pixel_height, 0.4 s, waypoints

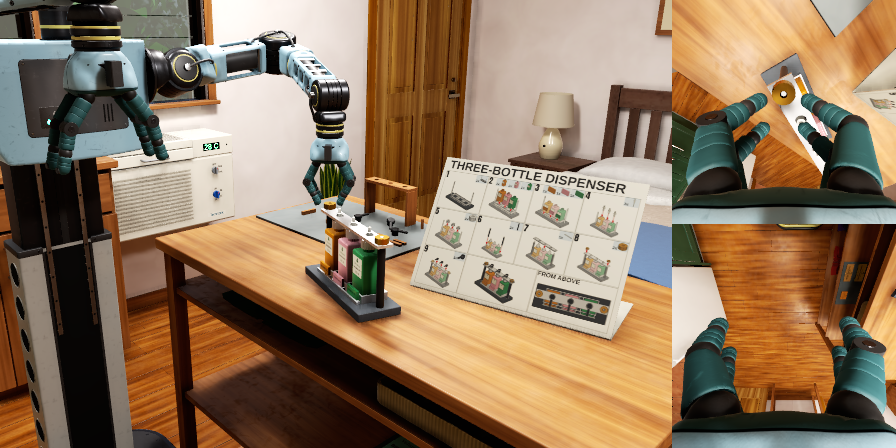R -299 165 805, 0 100 0, 74 0 67, 112, tips 19 -66 131, 19 66 131, -19 66 131, -19 -66 131. L -12 360 1312, 0 100 0, 100 0 -7, 34, tips 19 25 131, 19 -25 131, -19 -24 131, -19 25 131. Base. Camera 548, 0 31 95, 100 -1 0

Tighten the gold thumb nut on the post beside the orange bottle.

R107154383500500500500 L336195188500373500501t500500500i500500500m500500500r500500499 B499500500
